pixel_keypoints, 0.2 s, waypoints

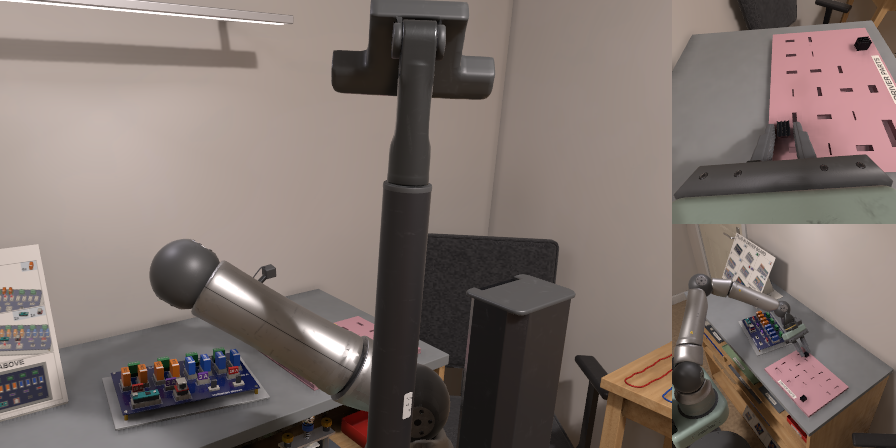R -123 250 1390, 50 59 63, 66 22 -72, 26. Base. Camera 625, 4 -97 -25

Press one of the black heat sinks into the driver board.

R413626500441663493446668507 B500500500
